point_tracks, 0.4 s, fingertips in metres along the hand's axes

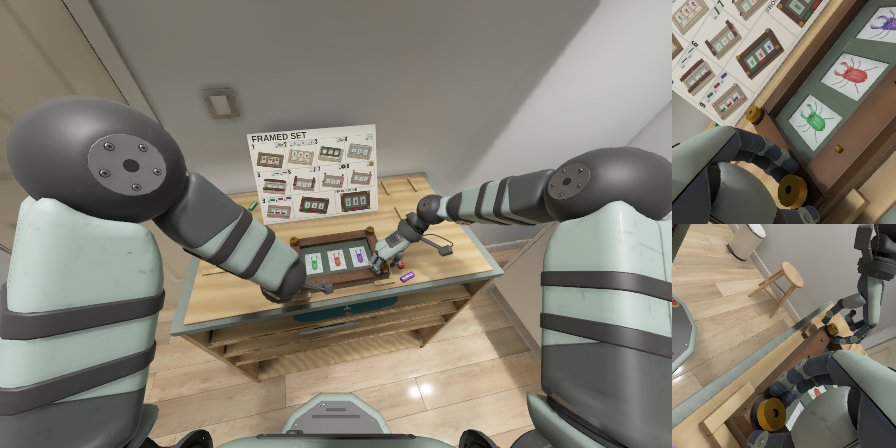R 136 118 619, 0 68 73, -95 23 -22, 32, tips 13 17 104, 20 62 105, 6 61 106, -8 34 55. L -102 153 593, 0 68 73, 17 72 -67, 31, tips 13 -18 104, 20 -61 105, 5 -62 105, -8 -34 55. Base. Head 0 47. Camera 1450, 0 -68 -73
0: (392.4, 238.2, 0.531)
1: (392.6, 263.0, 0.625)
2: (375.8, 268.2, 0.614)
3 thumb: (0.013, 0.017, 0.104)
4 index: (0.020, 0.062, 0.105)
5 middle: (0.006, 0.061, 0.106)
6 ring: (-0.008, 0.034, 0.055)
10: (289.7, 254.5, 0.506)
11: (297.0, 289.7, 0.576)
12: (295.9, 272.4, 0.610)
13 thumb: (0.013, -0.018, 0.104)
14 index: (0.020, -0.061, 0.105)
15 middle: (0.005, -0.062, 0.105)
16 ring: (-0.008, -0.034, 0.055)
base: (0.000, 0.000, 0.000)
head: (0.000, 0.822)

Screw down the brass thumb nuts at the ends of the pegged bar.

0: (392.3, 238.0, 0.531)
1: (391.3, 261.3, 0.628)
2: (376.9, 269.8, 0.610)
5 middle: (0.006, 0.062, 0.106)
10: (289.6, 254.3, 0.505)
11: (299.5, 288.6, 0.578)
12: (293.5, 272.4, 0.610)
13 thumb: (0.013, -0.017, 0.104)
